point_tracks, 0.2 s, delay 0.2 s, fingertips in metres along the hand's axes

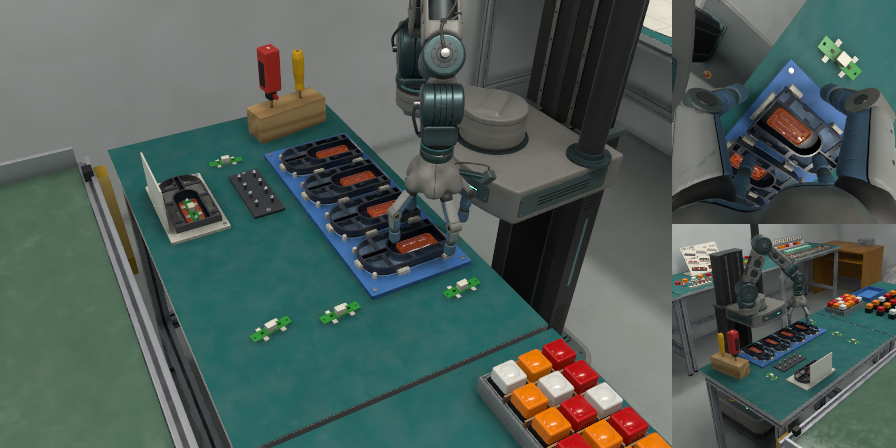R 182 1 1295, 1 78 62, -92 26 -30, 129, tips 0 -73 157, 73 0 157, 0 75 157, -75 0 157. Base. Camera 1675, -1 -78 -62
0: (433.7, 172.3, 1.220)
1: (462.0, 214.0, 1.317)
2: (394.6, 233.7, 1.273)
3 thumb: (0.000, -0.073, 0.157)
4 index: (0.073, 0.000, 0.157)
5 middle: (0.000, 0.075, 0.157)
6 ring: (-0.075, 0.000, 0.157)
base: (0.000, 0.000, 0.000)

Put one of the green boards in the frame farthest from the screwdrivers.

0: (438.2, 176.6, 1.209)
1: (460.5, 223.7, 1.294)
2: (405.3, 232.8, 1.274)
3 thumb: (0.000, -0.052, 0.157)
4 index: (0.054, 0.000, 0.157)
5 middle: (0.000, 0.056, 0.158)
6 ring: (-0.056, 0.000, 0.158)
